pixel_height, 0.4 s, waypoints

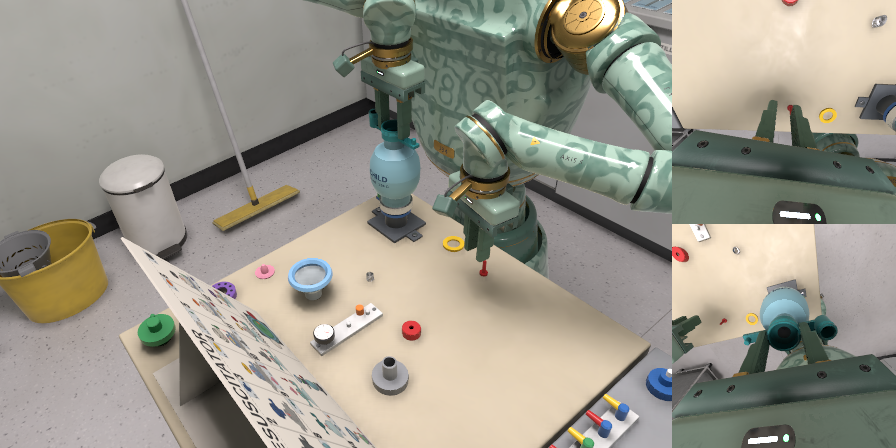R 54 487 855, 0 100 0, -58 0 81, 43. L 168 610 659, -1 100 1, -44 -1 90, 20. Base. Camera 712, -6 63 77, 100 10 0

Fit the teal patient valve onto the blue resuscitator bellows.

R393132210500500500490 L476247102 B500500500
